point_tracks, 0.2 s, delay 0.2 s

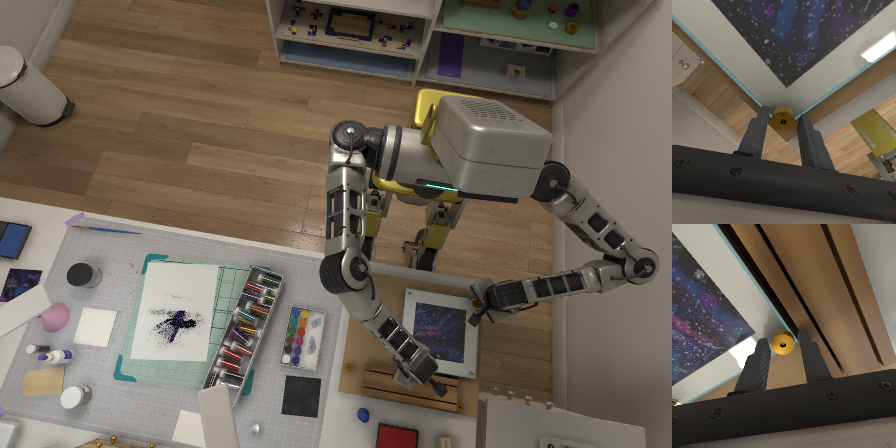R 187 383 1035, -1 31 95, -49 83 -27, 33. L 411 231 1087, -1 30 95, -46 -85 26, 33. Base. Camera 1145, 1 -30 -95
0: (411.5, 363.3, 0.921)
1: (406.7, 352.4, 1.042)
2: (398.3, 370.0, 1.028)
10: (493.4, 297.9, 0.972)
11: (471.2, 294.3, 1.093)
12: (481.3, 310.7, 1.080)
base: (0.000, 0.000, 0.000)

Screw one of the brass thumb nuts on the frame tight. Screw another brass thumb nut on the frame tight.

0: (411.8, 363.1, 0.920)
1: (403.6, 351.0, 1.042)
2: (402.4, 371.1, 1.026)
10: (494.2, 297.8, 0.971)
11: (469.2, 296.6, 1.090)
12: (484.6, 308.1, 1.080)
